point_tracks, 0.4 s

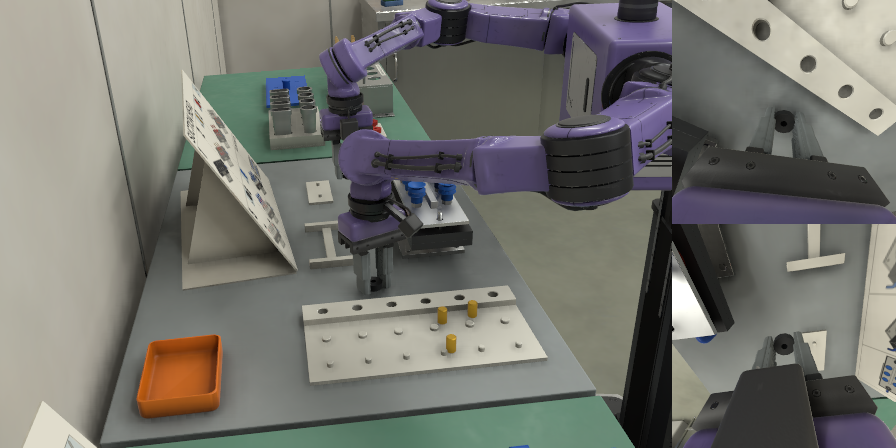R 24 -105 1373, 5 89 45, -99 11 -11, 28. L 60 92 1116, 5 90 44, -89 25 -39, 27. Base. Camera 595, -5 -89 -44
0: (344.6, 110.3, 1.319)
1: (359.5, 168.1, 1.375)
2: (335.4, 170.6, 1.370)
10: (370.4, 212.6, 1.063)
11: (360.0, 284.6, 1.107)
12: (385.3, 276.4, 1.125)
base: (0.000, 0.000, 0.000)

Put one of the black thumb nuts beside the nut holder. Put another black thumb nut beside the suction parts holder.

0: (345.3, 132.9, 1.339)
1: (356.9, 191.9, 1.383)
2: (339.4, 188.6, 1.402)
10: (370.4, 213.1, 1.063)
11: (362.6, 284.0, 1.109)
12: (382.7, 277.6, 1.123)
